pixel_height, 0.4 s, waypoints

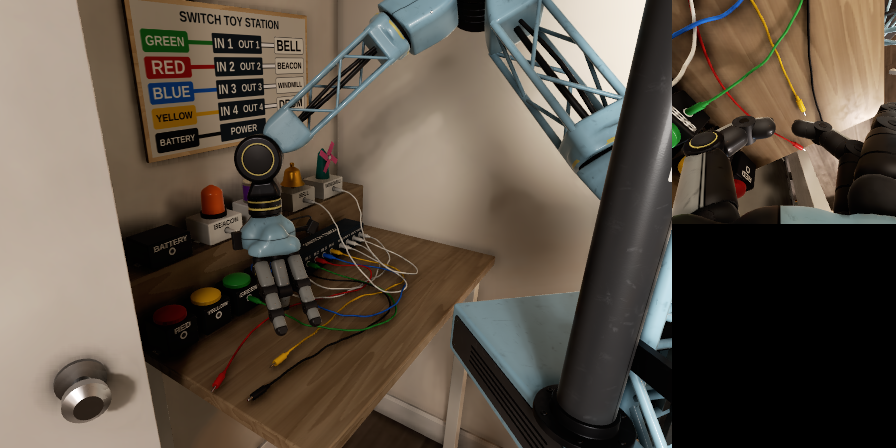R -116 434 716, 6 99 -13, 45 -14 -88, 19, tips 0 -23 158, 30 123 159, 0 20 160, -30 125 157. Base. Camera 528, 0 35 94, 100 0 0

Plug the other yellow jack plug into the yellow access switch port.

R274340054508444507499t500500500i500504496m500500500r500499500 B500500500
